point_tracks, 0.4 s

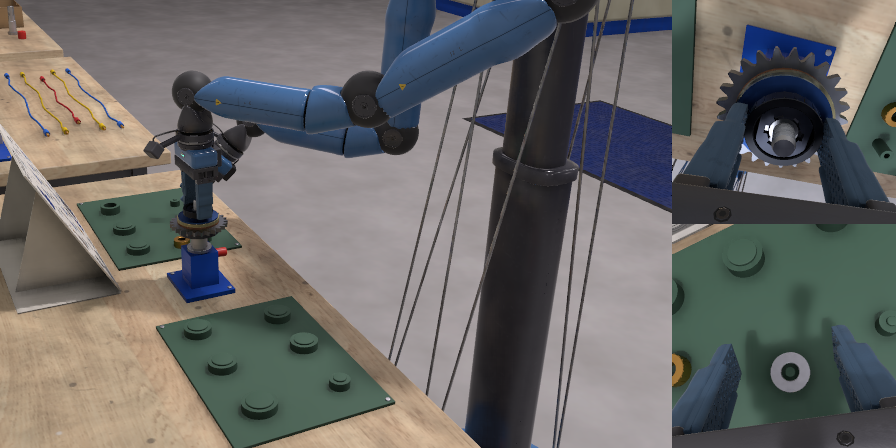R -335 -72 1899, -68 71 18, -18 -41 90, 71. L -263 -33 1595, -3 91 40, -52 -36 78, 55. Base. Camera 782, 3 -92 -40
0: (221.8, 152.9, 1.877)
1: (187.5, 198.8, 1.859)
2: (186.6, 183.9, 1.940)
10: (194.3, 145.4, 1.547)
11: (189.2, 198.8, 1.625)
12: (204.4, 212.3, 1.566)
base: (0.000, 0.000, 0.000)

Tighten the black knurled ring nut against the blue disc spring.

0: (221.9, 152.8, 1.878)
1: (187.6, 198.8, 1.859)
2: (186.7, 183.9, 1.940)
10: (194.2, 145.0, 1.547)
11: (196.3, 196.5, 1.634)
12: (196.9, 213.9, 1.556)
